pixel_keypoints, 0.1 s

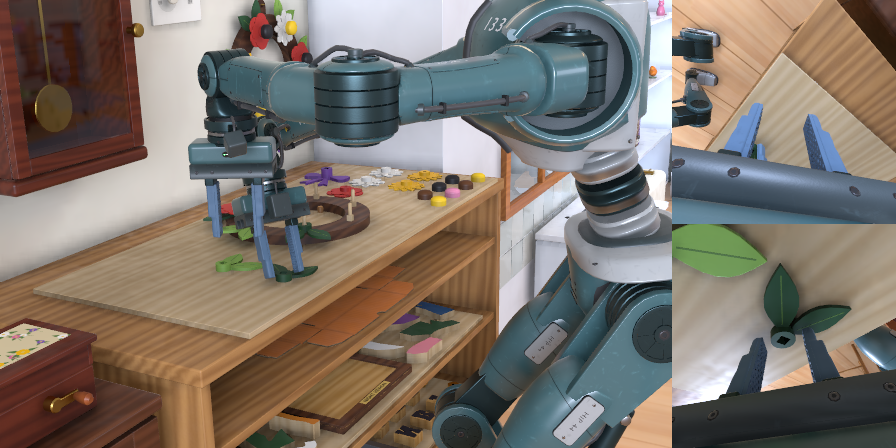R -82 69 1421, 21 98 -2, 87 -17 46, 40. L -134 4 1236, 4 96 28, -100 2 7, 46. Base. Camera 492, -4 -96 -28

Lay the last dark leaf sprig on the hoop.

R432453500441565506453562494 L396374500 B500500500
